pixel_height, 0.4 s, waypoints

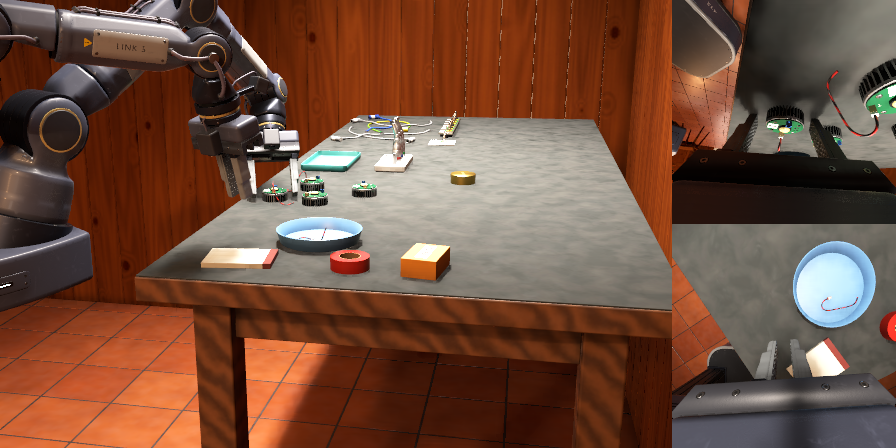R -157 293 1289, 16 97 19, 78 -1 -62, 17. L -126 365 1595, 9 79 -61, 99 0 15, 70. Camera 384, 0 26 96, 100 1 0

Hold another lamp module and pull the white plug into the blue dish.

R238188091501501500500 L273189020500501500445
